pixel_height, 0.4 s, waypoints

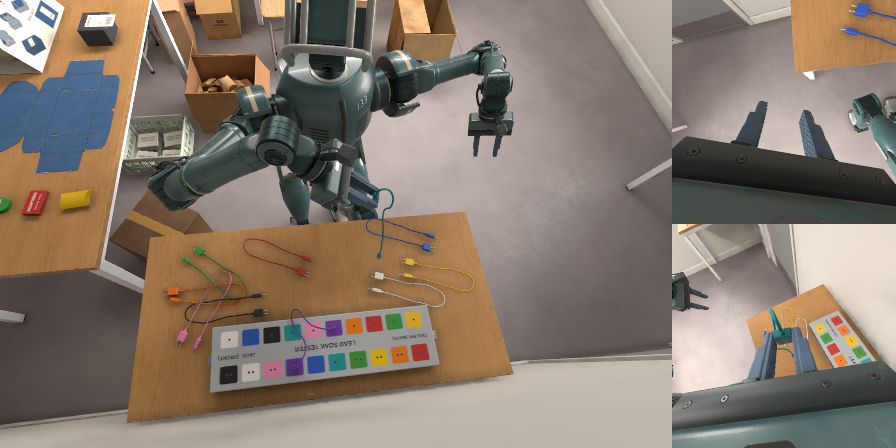R 89 547 302, 78 62 -12, -14 0 -99, 21. L 481 789 597, 24 93 -28, -93 31 20, 42. Base. Camera 1045, 4 91 41, 100 -4 0

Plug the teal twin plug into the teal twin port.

R370196498500500500479 B500500500
